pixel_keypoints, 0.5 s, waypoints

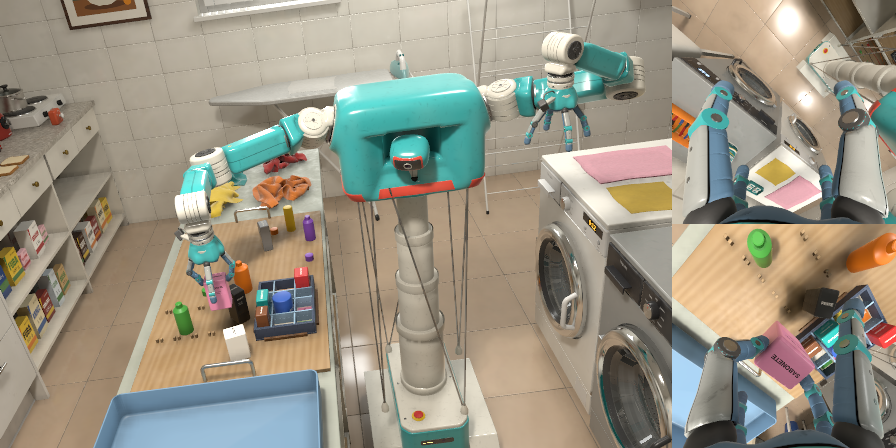R -299 136 1477, 11 81 57, 98 -17 5, 48, tips 0 -30 123, 81 0 120, 0 32 123, -76 0 122. L 541 -214 1467, 12 87 48, -99 13 1, 126, tips 0 73 123, 73 0 123, 0 -73 123, -73 0 123. Base. Camera 996, -12 -87 -47

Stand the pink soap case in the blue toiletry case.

R411500527409568512425553532t500516495i504500497m500478492r500500500 L721297500689374500748362500 B500500500
